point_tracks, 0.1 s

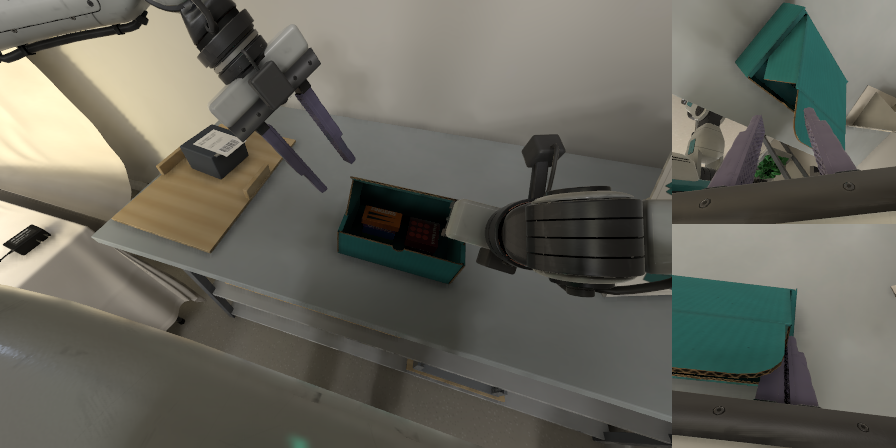R 229 13 443, 19 1 98, 94 28 -19, 2. L -6 -83 385, 56 56 62, 70 -72 2, 50. Base. Head 17 52. Camera 484, 0 -62 -79
0: (496.9, 231.7, 0.325)
1: (460.5, 228.5, 0.445)
2: (473.6, 232.1, 0.441)
10: (275.1, 100.1, 0.311)
11: (347.1, 151.7, 0.385)
12: (314.8, 184.6, 0.384)
base: (0.000, 0.000, 0.000)
head: (0.298, 0.908)

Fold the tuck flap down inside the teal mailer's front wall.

0: (497.1, 231.9, 0.325)
1: (460.9, 228.6, 0.445)
2: (473.1, 232.0, 0.441)
10: (300.7, 111.5, 0.313)
11: (372.1, 158.4, 0.380)
12: (343.9, 194.7, 0.372)
head: (0.296, 0.907)
